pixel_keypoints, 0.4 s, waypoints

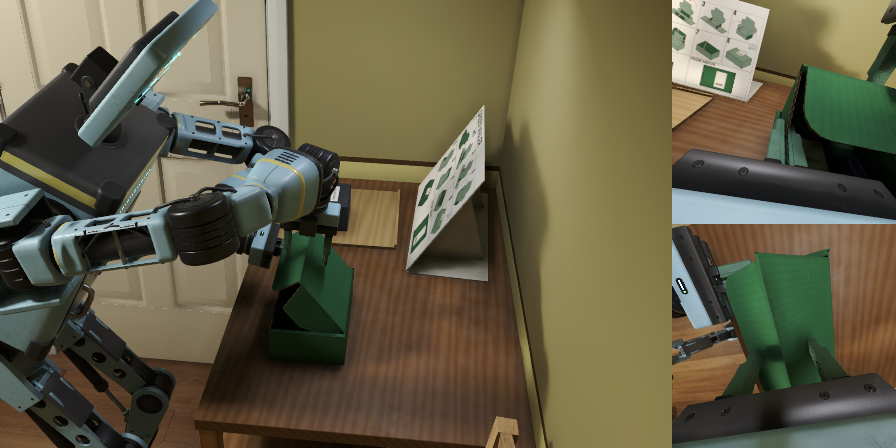R -60 65 1520, -11 84 53, 99 14 -1, 65. L -62 66 1645, 97 24 4, -9 52 -85, 2. Base. Camera 1041, 2 -85 -53

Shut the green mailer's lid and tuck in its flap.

R456485511466562509488554502 L418523500470547502472541499 B500500500
